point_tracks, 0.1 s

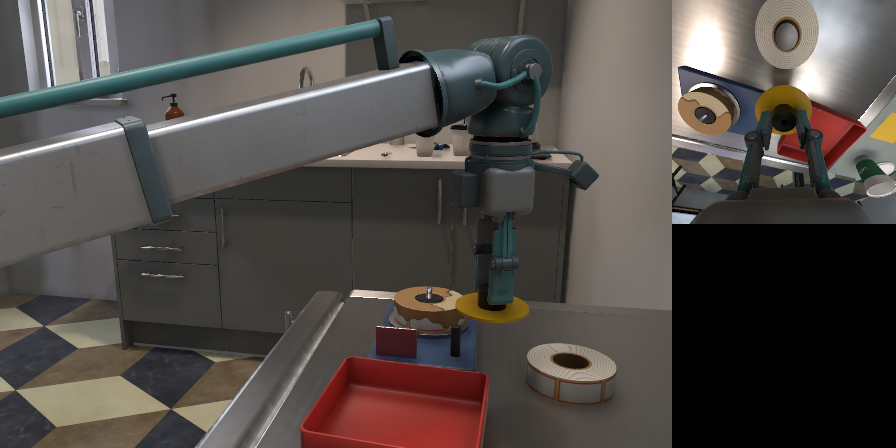R 174 66 664, 1 97 24, 13 23 -96, 30. Camera 346, -1 -97 -23
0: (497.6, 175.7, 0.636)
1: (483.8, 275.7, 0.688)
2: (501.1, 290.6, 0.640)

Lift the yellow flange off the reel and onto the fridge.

0: (529.5, 186.4, 0.584)
1: (518.9, 298.8, 0.622)
2: (526.2, 306.3, 0.601)
